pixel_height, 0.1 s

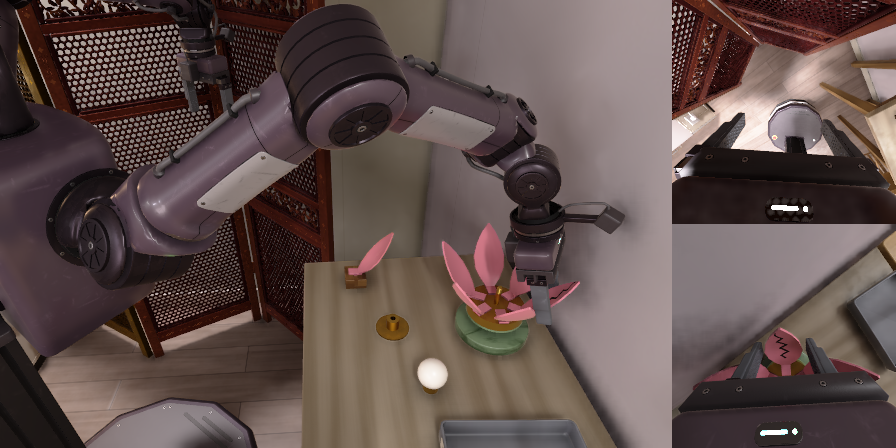R 306 479 480, 27 95 -16, -51 0 -86, 61. L -288 341 952, 0 100 0, 80 0 -60, 110. Base. Camera 577, -2 57 82, 100 3 0

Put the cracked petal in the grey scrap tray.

R547300098500500500496 L210110237500500500500 B500500500
